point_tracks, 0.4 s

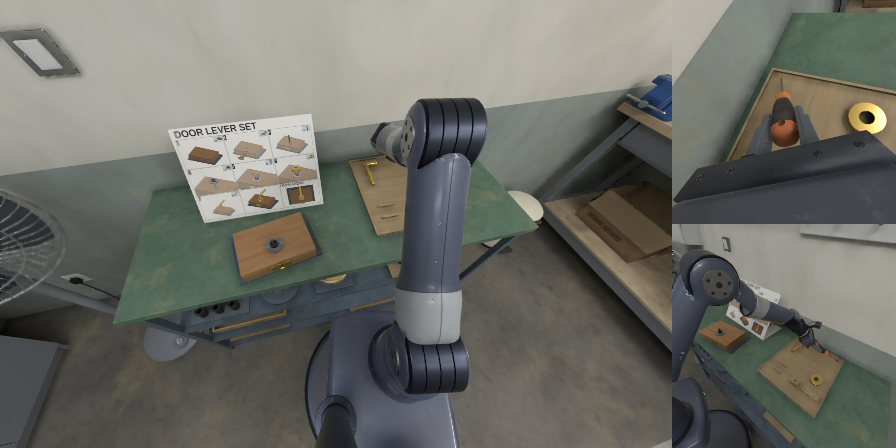R 254 -259 835, 50 -6 86, 73 57 -39, 32. Camera 1442, 0 -57 -82
0: (394.2, 145.8, 0.731)
1: (397.2, 150.3, 0.845)
2: (409.0, 156.6, 0.825)

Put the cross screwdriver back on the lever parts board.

0: (389.0, 157.0, 0.754)
1: (393.0, 160.3, 0.867)
2: (403.5, 166.1, 0.849)
